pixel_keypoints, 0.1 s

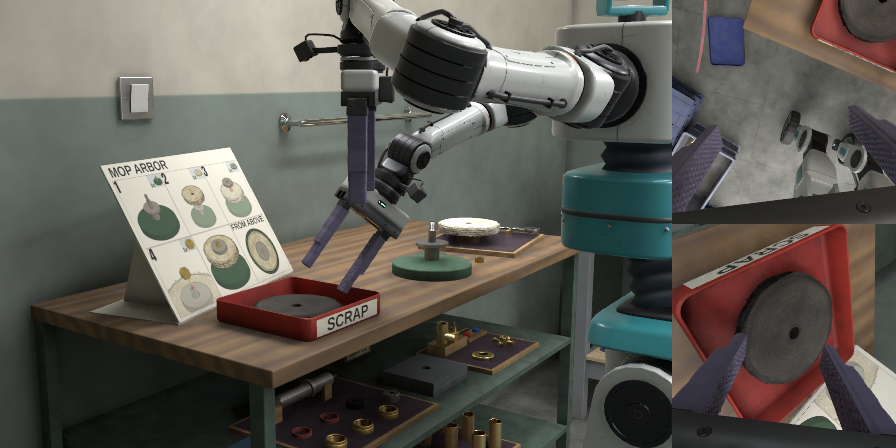R -15 85 1445, -56 82 -11, -72 -55 -43, 75. L 37 -51 1182, 0 99 17, 12 -17 98, 128. Base. Camera 1227, -1 -99 -17

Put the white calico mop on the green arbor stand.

R534461500516565500477523500 L525319500 B500500500
